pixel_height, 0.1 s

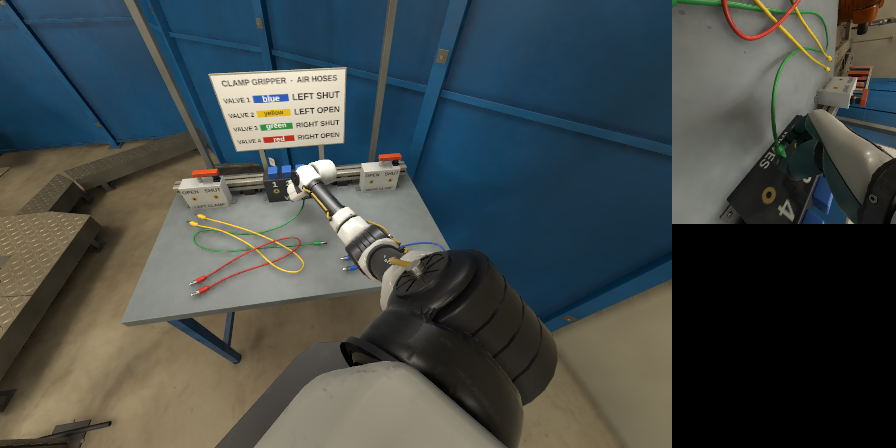R -127 627 683, 4 74 67, -93 26 -24, 3, tips 15 35 124, 16 61 125, 6 45 63, -10 43 56, -22 42 51. Base. Head -48 49. Camera 688, 0 76 65, 100 0 0

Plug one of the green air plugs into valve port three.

R302195061500500500497t503517494i503483494m500499501r500499500l500500500 B500500500
